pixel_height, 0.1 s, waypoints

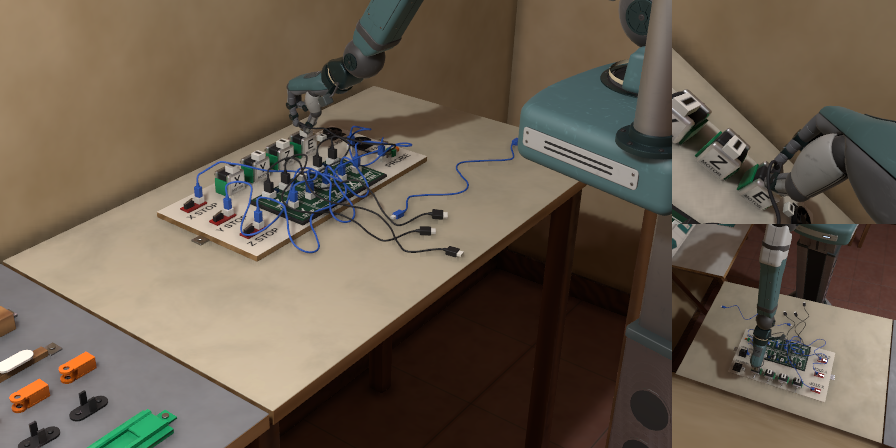R -73 780 1804, -13 97 22, -74 -24 63, 5, tips 15 32 125, 16 59 126, 6 45 65. Base. Camera 867, 0 49 87, 100 1 0

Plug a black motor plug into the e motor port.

R302124085500500500495t501508498i501491498m500500500 B500500500
